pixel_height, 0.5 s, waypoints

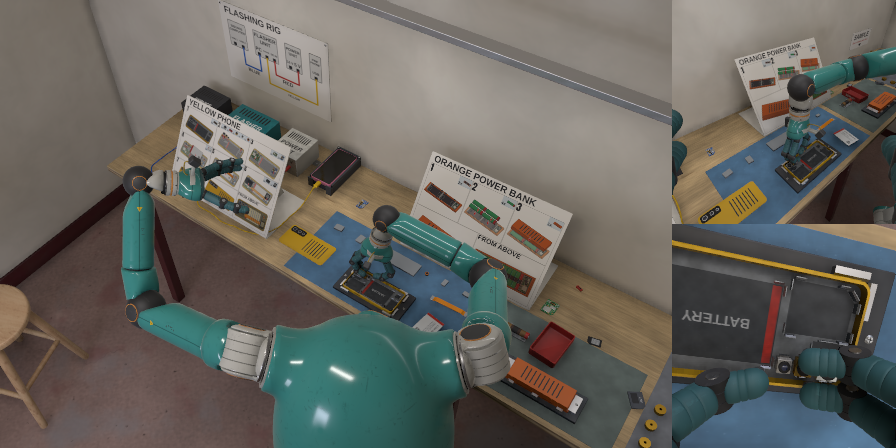R 48 1577 1181, -18 98 -4, -91 -15 39, 17, tips 0 -18 129, 12 17 130, -12 17 130. L -268 1187 1164, 94 30 19, 19 4 -98, 126, tips 0 75 145, 12 -74 147, -12 -74 147. Base. Camera 1609, -2 75 66, 100 3 0

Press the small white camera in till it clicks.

R373270042543495468499t500500500i500499500m500501500 L239186422500500500500
